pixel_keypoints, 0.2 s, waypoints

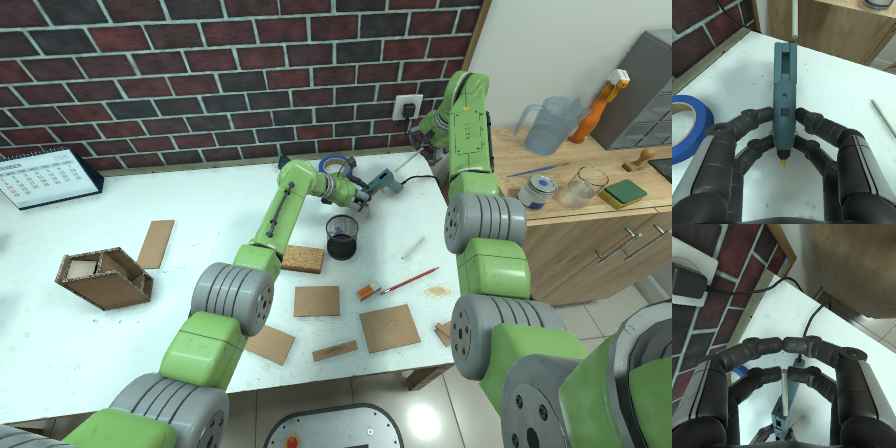R 252 -217 862, -5 19 98, 64 76 -11, 0, tips 18 -8 130, 18 6 130, -18 9 131, -18 -9 131. L 77 -85 860, 65 5 76, 53 68 -51, 19, tips 19 18 146, 18 -17 146, -18 -15 146, -18 15 146. Camera 1454, 0 -60 -80

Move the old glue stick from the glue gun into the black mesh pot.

R602361450581382458588393460t500501499i500498498m500495498r500505497 L498445499528459503523451495t500484493i500526488m500523489r500476489
